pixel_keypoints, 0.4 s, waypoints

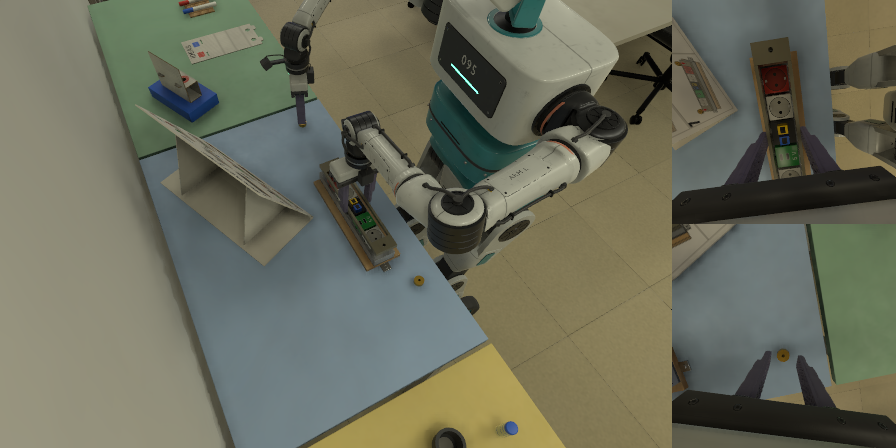R -108 -342 1272, -1 53 85, -10 -84 53, 47. L 52 -58 1060, 0 53 85, 89 -39 24, 58. Base. Camera 947, 1 -53 -85

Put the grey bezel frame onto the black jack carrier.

R462287500 L521425508530461506507475508
